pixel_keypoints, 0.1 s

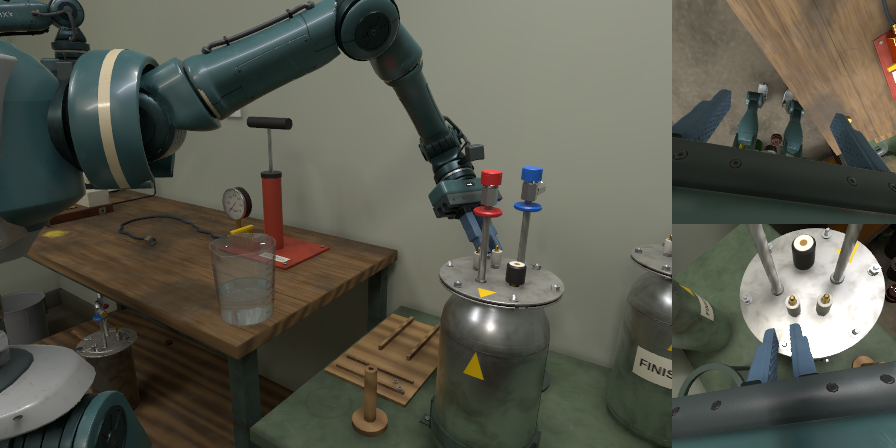R 248 38 720, 29 88 -39, -91 12 -41, 15. L -549 -229 957, 0 96 29, 99 -3 11, 110. Base. Camera 1231, 0 -96 -29

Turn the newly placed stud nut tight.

R626443499662534497648537499 L238254500 B500500500
